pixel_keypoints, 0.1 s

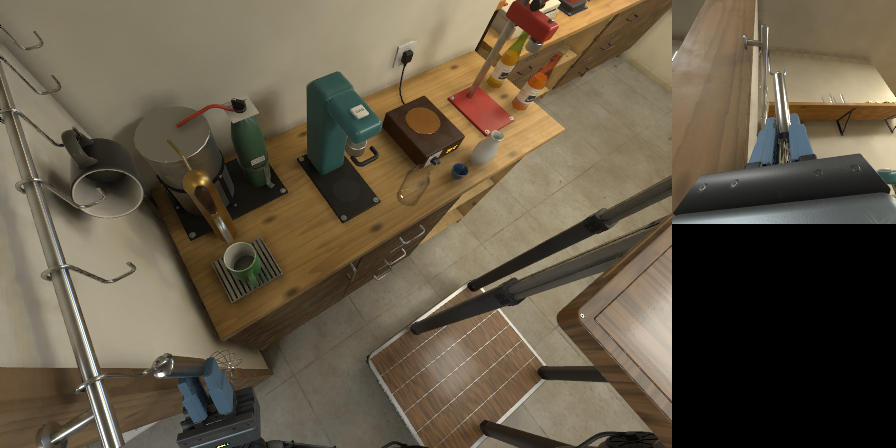R -168 187 378, -11 -88 -46, 96 -21 16, 19. Camera 1749, 8 -43 -90

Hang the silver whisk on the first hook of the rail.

R386808501352729504370722498
